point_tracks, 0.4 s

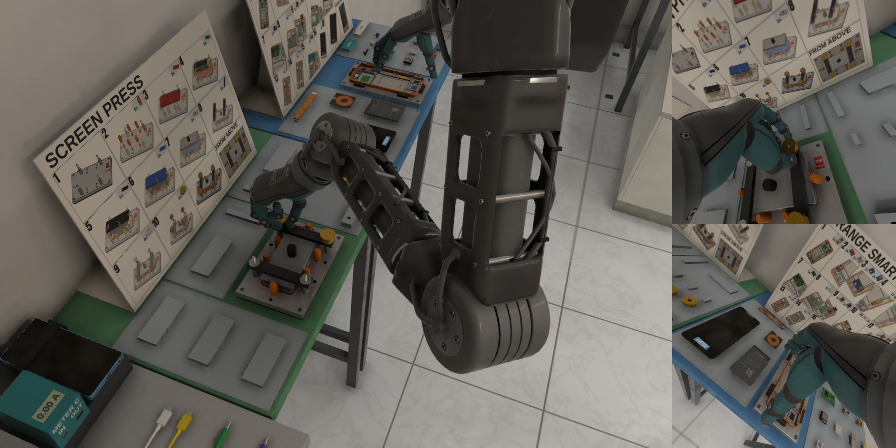R 147 -327 1278, -2 68 73, -98 -16 13, 96, tips 15 -12 123, 21 106 124, 4 106 125, -13 107 122. L -95 -4 1017, -1 68 73, 99 10 -8, 12, tips 18 -31 124, 26 -69 126, 5 -47 118, -11 -43 56. Base. Camera 801, 2 -68 -73
0: (410.8, 15.3, 1.190)
1: (432.2, 71.9, 1.270)
2: (377.6, 64.8, 1.285)
3: (0.015, -0.012, 0.123)
4: (0.021, 0.106, 0.124)
5: (0.004, 0.106, 0.125)
6: (-0.013, 0.107, 0.122)
10: (273.9, 166.9, 0.930)
11: (287.8, 221.5, 1.016)
12: (268.8, 219.5, 1.019)
13: (0.018, -0.031, 0.124)
14: (0.026, -0.069, 0.126)
15: (0.005, -0.047, 0.118)
16: (-0.011, -0.043, 0.056)
base: (0.000, 0.000, 0.000)

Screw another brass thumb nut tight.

0: (410.6, 14.6, 1.191)
1: (431.9, 71.2, 1.271)
2: (377.4, 64.2, 1.286)
10: (273.6, 164.7, 0.932)
11: (294.8, 219.9, 1.018)
12: (261.2, 216.2, 1.023)
13: (0.016, -0.023, 0.124)
14: (0.024, -0.071, 0.125)
15: (0.007, -0.084, 0.126)
16: (-0.011, -0.040, 0.065)
